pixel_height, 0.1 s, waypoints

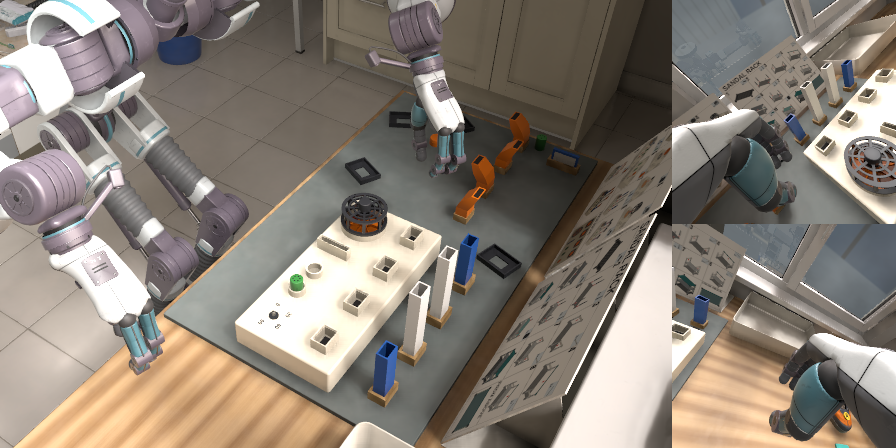R -279 842 665, 0 100 0, 67 0 -75, 45, tips 22 26 153, 30 90 155, 6 91 155. L 194 890 1149, -5 100 -4, -58 0 82, 31, tips 21 -32 153, 34 -84 154, 9 -84 155. Base. Camera 1077, 1 68 73, 100 -1 0

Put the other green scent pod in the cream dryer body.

R131339236500500500501t500500500i500500500m499501500 L463140183500501500501t500500500i500500500m500498500 B500500500
